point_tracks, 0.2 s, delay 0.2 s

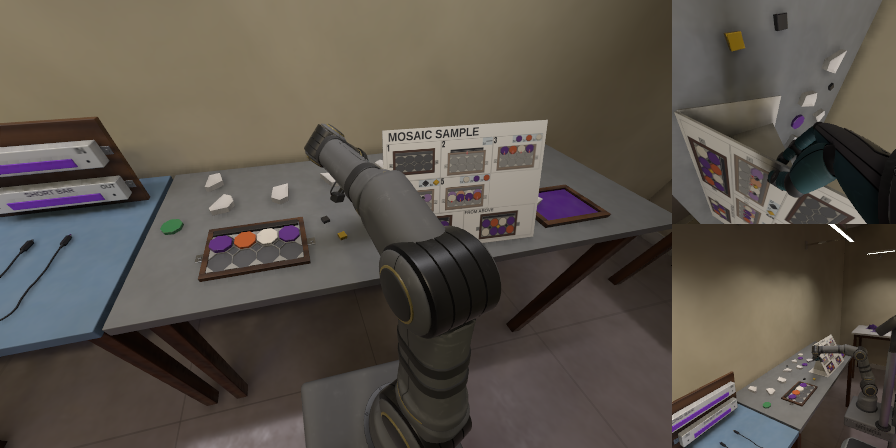R 131 -80 593, 89 41 20, -10 -24 97, 0, tips 13 29 104, 16 40 103, 5 38 58. Base. Head -12 44. Camera 1345, 0 -72 -69
0: (345.4, 167.4, 0.569)
1: (390.2, 190.4, 0.583)
2: (387.6, 189.5, 0.602)
3: (0.013, 0.029, 0.104)
4: (0.016, 0.040, 0.103)
5: (0.005, 0.038, 0.058)
base: (0.000, 0.000, 0.000)
head: (-0.211, 0.766)

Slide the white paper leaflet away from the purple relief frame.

0: (353.3, 166.9, 0.570)
1: (397.7, 189.9, 0.585)
2: (394.8, 189.0, 0.604)
3: (0.014, 0.036, 0.102)
4: (0.016, 0.036, 0.101)
5: (0.005, 0.038, 0.055)
